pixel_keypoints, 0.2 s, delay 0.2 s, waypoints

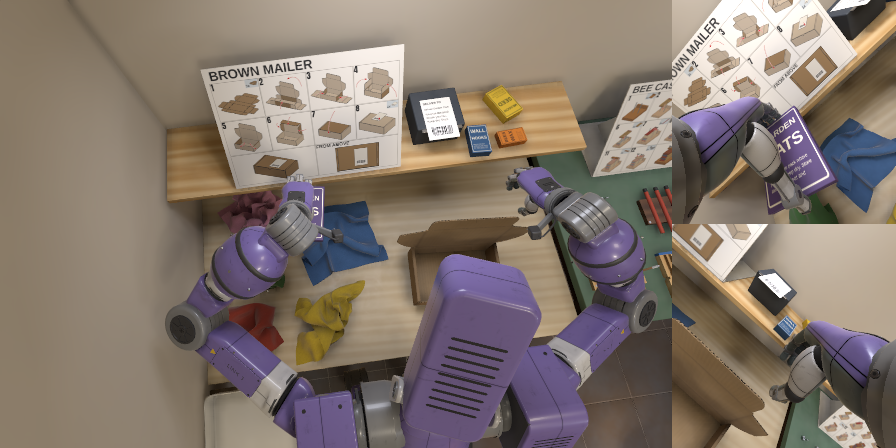R 419 -60 930, 8 23 97, -26 -94 24, 44, tips 15 17 124, 21 76 125, 4 76 126, -13 76 122. L -74 -27 911, -7 31 95, -1 95 -31, 96, tips 17 25 117, 22 -115 119, 4 -115 123, -12 -114 117. Base. Camera 1216, -1 -32 -95

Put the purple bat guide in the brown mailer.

R700434501685481500674439502t500501500i500500500m500500500 L468450500466517500468446500t495495501i500515505m501517503r501504501 B501459500
